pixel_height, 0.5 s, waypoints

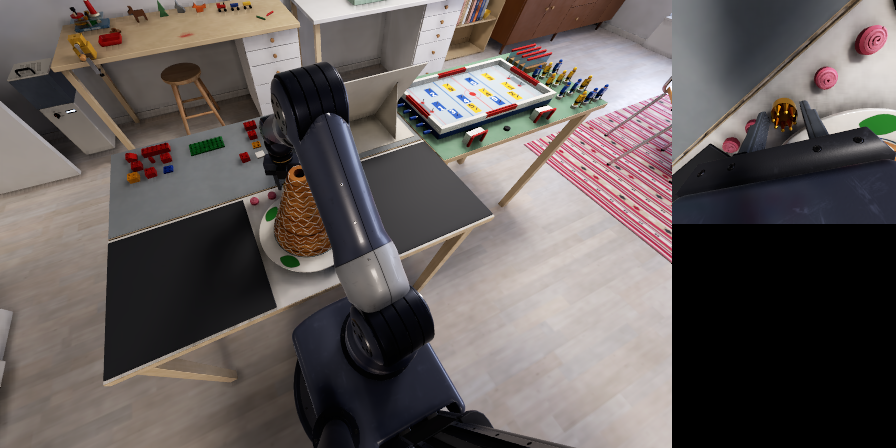R -159 660 579, 0 100 -1, 100 0 2, 47. Base. Camera 694, 0 84 54, 100 0 0

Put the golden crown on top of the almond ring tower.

R287186029501500500497 B500500500
